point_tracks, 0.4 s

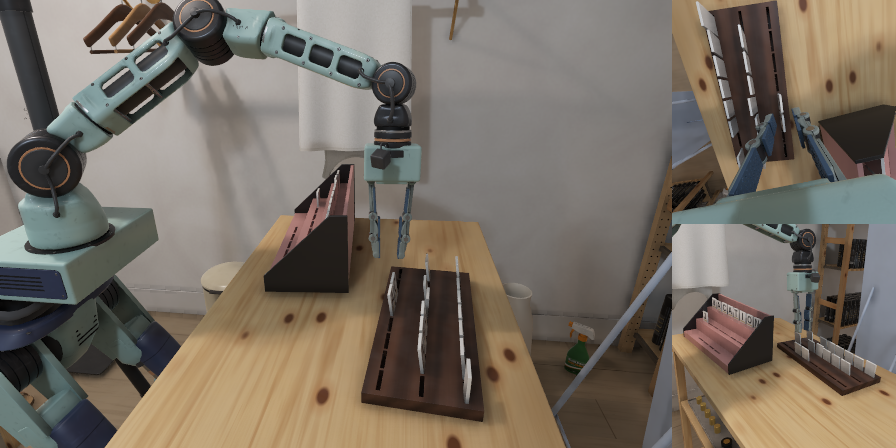R 97 39 776, 0 97 26, -100 -2 8, 31. Base. Camera 482, -3 -92 -38
0: (390.2, 179.3, 0.744)
1: (402.0, 244.8, 0.774)
2: (374.0, 244.0, 0.778)
base: (0.000, 0.000, 0.000)

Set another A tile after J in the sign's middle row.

0: (394.4, 207.5, 0.745)
1: (406.7, 272.7, 0.769)
2: (378.7, 270.7, 0.780)
